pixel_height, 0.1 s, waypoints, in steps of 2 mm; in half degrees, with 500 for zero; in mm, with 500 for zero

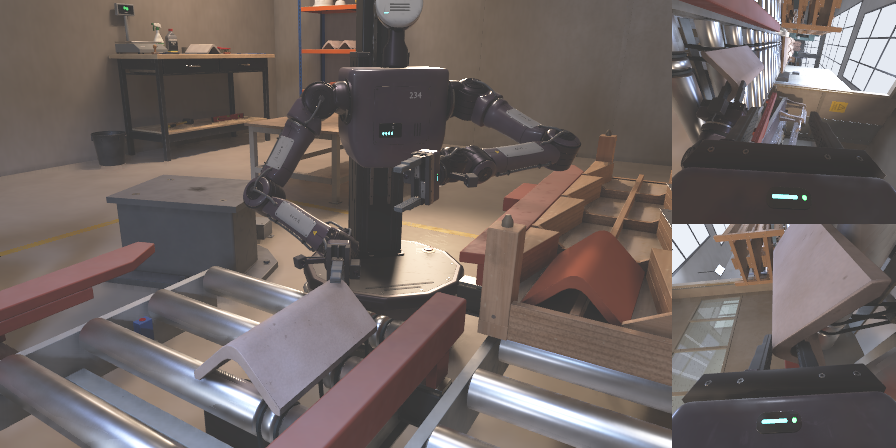R 0 427 918, -6 1 -100, -1 100 1, 32. L 134 267 1057, -64 9 -76, -5 -100 -7, 74. Camera 919, 0 31 95, 100 0 0

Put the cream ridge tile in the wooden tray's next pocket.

R355274247499498499469 L400188326
